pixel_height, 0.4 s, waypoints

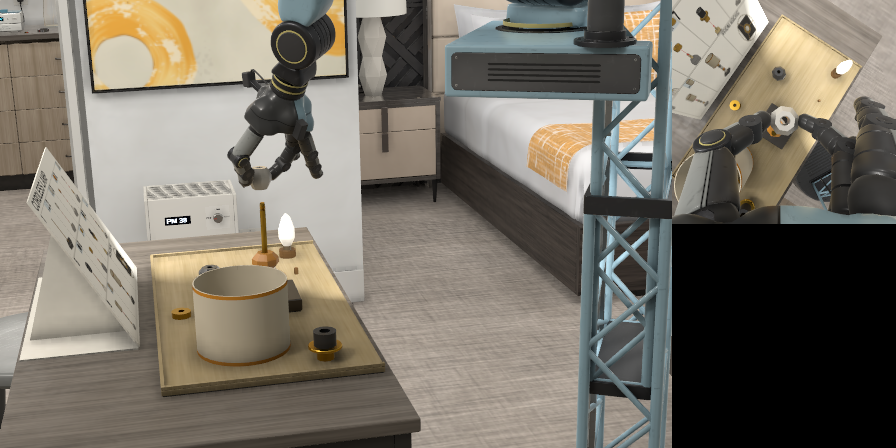R -146 435 1821, -32 87 38, 75 -1 66, 34, tips 0 -29 176, 30 99 175, 0 28 178, -30 106 171. Camera 683, -1 28 96, 100 3 0

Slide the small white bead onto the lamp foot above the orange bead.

R262177244500499500486t500507498i500500500m500489497r500503498
